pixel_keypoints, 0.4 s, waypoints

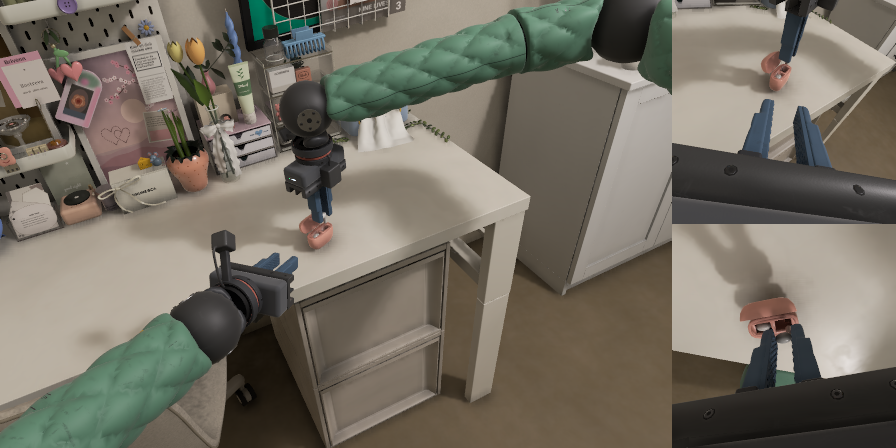R -26 -22 893, 10 77 63, 62 -54 57, 16. L -85 62 764, 36 -31 88, 93 15 -33, 22. Camera 604, -10 -78 -62

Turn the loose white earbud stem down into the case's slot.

R478404506481493508491480504 L407606500
